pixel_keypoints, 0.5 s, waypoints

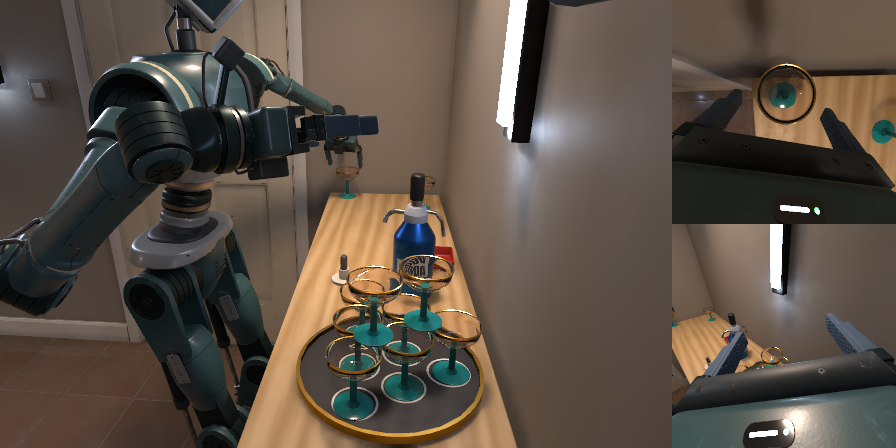R 0 -109 561, 81 -16 56, 57 3 -82, 110. L 35 -230 1782, 14 68 72, 94 13 -31, 110. Base. Camera 588, -1 -93 -37

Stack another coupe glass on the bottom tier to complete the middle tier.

R406371500 L506382516526422516494418516 B500500500
